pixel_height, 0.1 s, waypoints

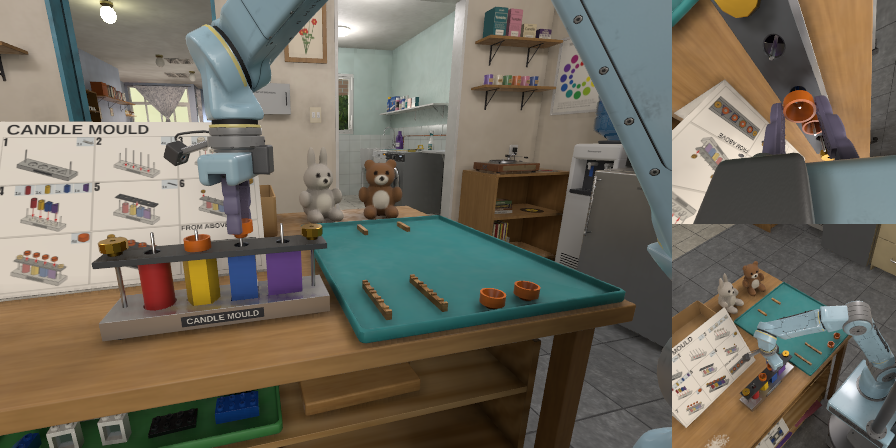R -127 102 429, 0 100 0, -2 0 -100, 31. Base. Camera 232, 0 25 97, 100 1 0

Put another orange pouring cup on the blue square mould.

R243224120499500498494 B500500500
